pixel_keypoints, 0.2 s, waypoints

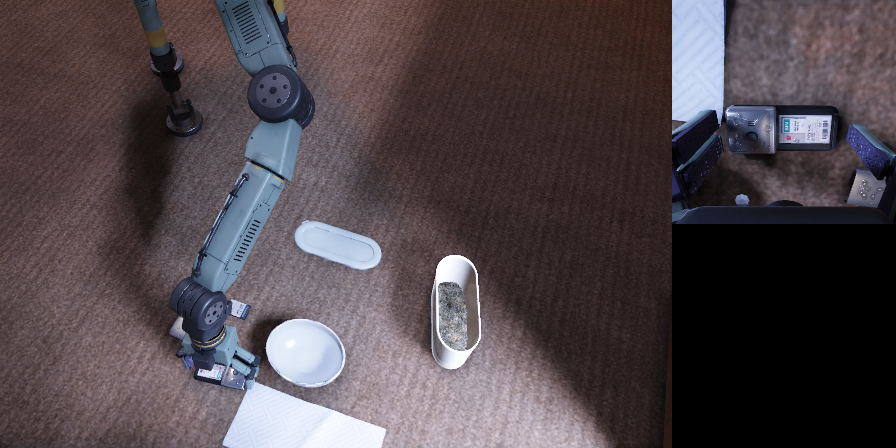R -228 294 1044, -1 67 74, -98 -17 14, 120. Camera 1039, -2 -55 -83

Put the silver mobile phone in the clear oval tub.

R375673500418730499352708499
